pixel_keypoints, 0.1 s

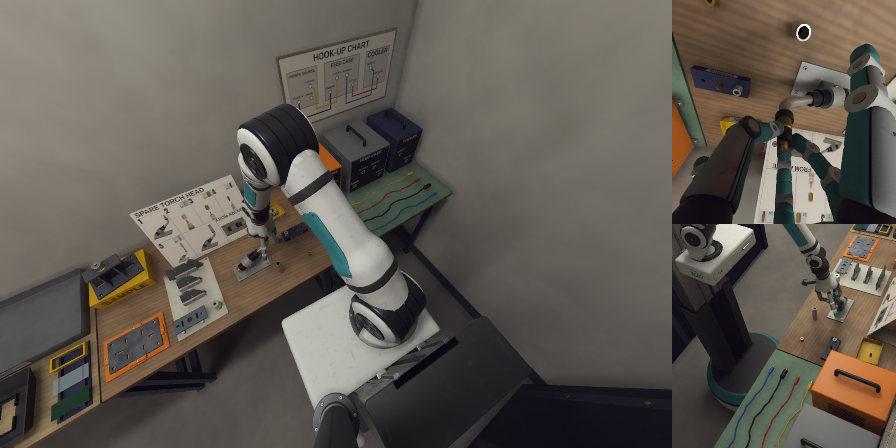R -304 40 947, -20 39 90, -97 -20 -13, 13, tips 0 -15 146, 103 -33 138, 9 12 146, -8 11 146, -103 -33 138. Base. Camera 1006, 0 -56 -83

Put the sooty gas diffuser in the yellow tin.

R423494492429512492424511494t500513493i494502504m493491494r506490493l503501502 B500500500
